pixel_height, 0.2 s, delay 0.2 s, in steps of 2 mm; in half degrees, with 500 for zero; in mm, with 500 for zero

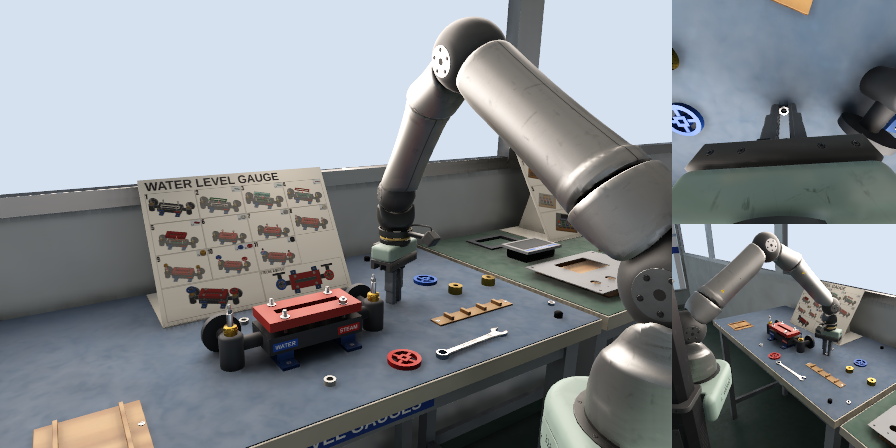R 121 397 962, 0 100 0, -61 0 -79, 12. Camera 1262, 0 24 97, 100 0 0

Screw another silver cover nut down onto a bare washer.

R386268466500490500488
